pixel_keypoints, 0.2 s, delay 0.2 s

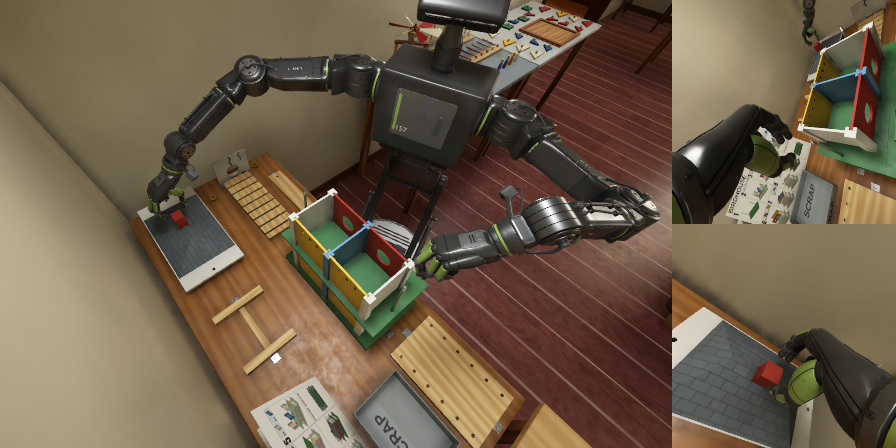R -525 -47 973, -4 59 81, -76 50 -40, 45, tips 15 17 124, 24 77 125, 6 77 125, -10 40 66, -22 39 59. L 198 99 614, -22 70 68, 97 21 10, 21, tips 15 -29 124, 24 -64 126, 7 -65 125, -10 -41 66, -22 -39 60. Base. Camera 939, 4 -57 -82

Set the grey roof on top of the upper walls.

R328451532353479530331495527t500500500i500500500m500499500r500500500l501500501 L625511500605575501585568499t500501500i500499500r500500500l501500500 B500500500
